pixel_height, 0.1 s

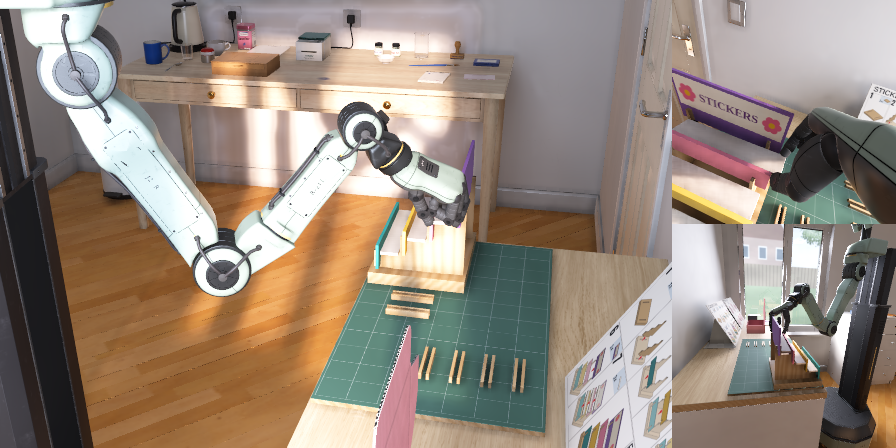R 188 628 1377, 13 94 33, 96 -5 -26, 16, tips 20 32 148, 20 80 150, 8 54 76, -13 52 68. Base. Camera 793, -1 42 91, 100 2 0

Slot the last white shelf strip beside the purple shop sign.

R442220161501500500485t503527491i504473491m500499501r500499501 B500500500
